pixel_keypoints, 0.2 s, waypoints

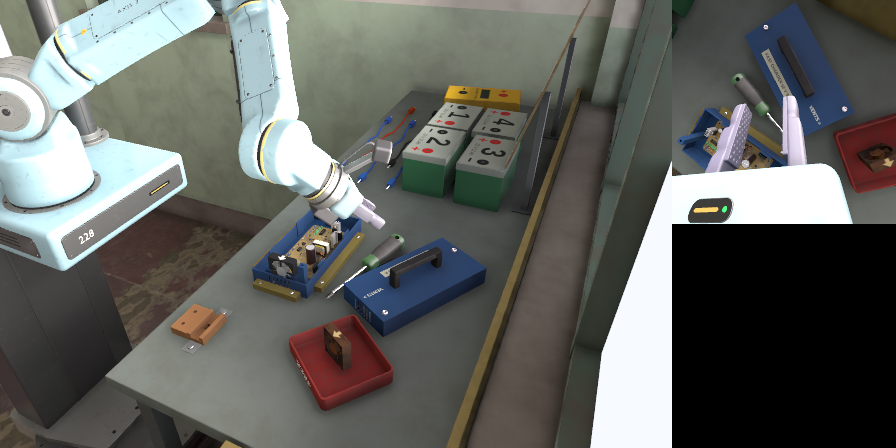R 58 -7 781, 71 46 53, 26 53 -81, 34. Camera 582, -4 -83 -56

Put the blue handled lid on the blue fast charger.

R516433464558473484577498487
